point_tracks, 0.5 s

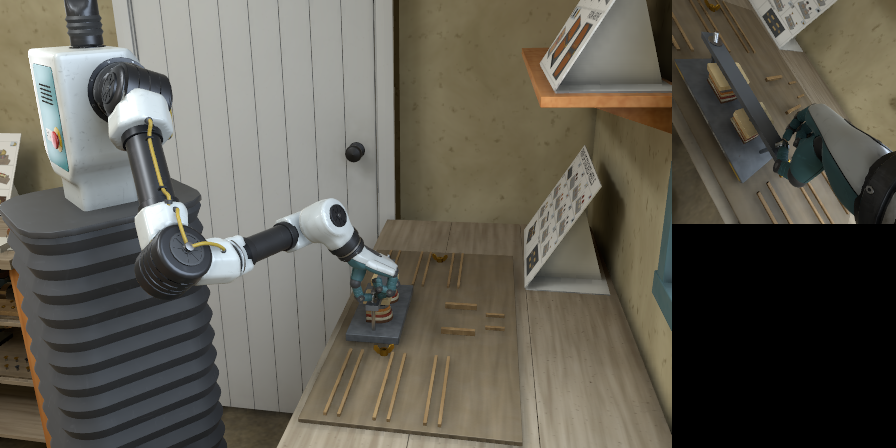R 82 159 1351, 4 95 32, 96 -13 27, 3, tips 17 33 105, 19 58 107, 7 44 68, -10 41 60, -21 40 54. Base. Camera 1486, -4 -95 -32
0: (374.4, 246.3, 1.312)
1: (370.1, 302.5, 1.348)
2: (380.9, 300.6, 1.354)
3: (0.017, 0.033, 0.105)
4: (0.019, 0.058, 0.107)
5: (0.007, 0.044, 0.068)
6: (-0.010, 0.041, 0.060)
7: (-0.021, 0.040, 0.054)
base: (0.000, 0.000, 0.000)

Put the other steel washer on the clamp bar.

0: (374.6, 247.1, 1.313)
1: (371.1, 303.1, 1.349)
2: (380.3, 301.5, 1.354)
3: (0.018, 0.035, 0.106)
4: (0.019, 0.053, 0.108)
5: (0.007, 0.044, 0.074)
6: (-0.010, 0.040, 0.066)
7: (-0.021, 0.039, 0.060)
